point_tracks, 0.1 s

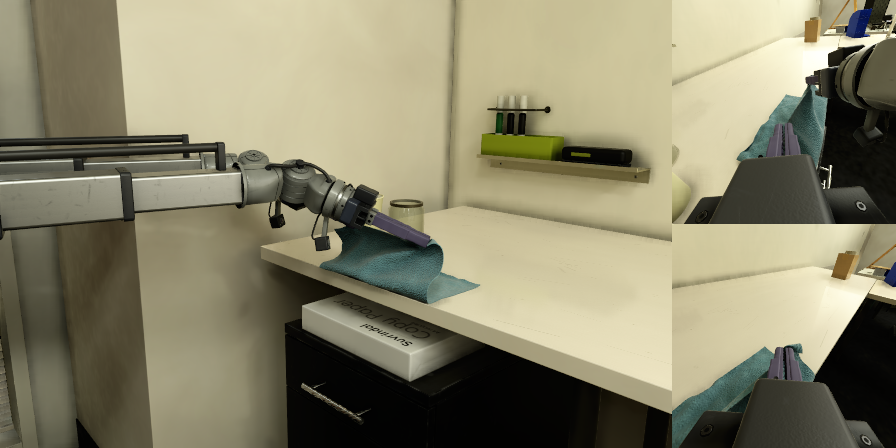R 144 26 964, 90 42 -12, -23 22 -95, 2. L 30 -4 1097, 84 45 -30, -43 20 -88, 2. Camera 1068, 0 -98 -22
0: (356.2, 208.7, 0.979)
1: (421.4, 236.9, 0.974)
2: (420.3, 240.1, 0.953)
10: (299.5, 193.2, 1.133)
11: (348.6, 221.9, 1.087)
12: (353.2, 219.7, 1.106)

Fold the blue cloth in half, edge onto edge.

0: (374.4, 213.4, 1.004)
1: (434.0, 248.6, 1.001)
2: (432.4, 252.3, 0.977)
10: (315.2, 198.3, 1.151)
11: (360.8, 233.3, 1.110)
12: (365.6, 230.6, 1.132)
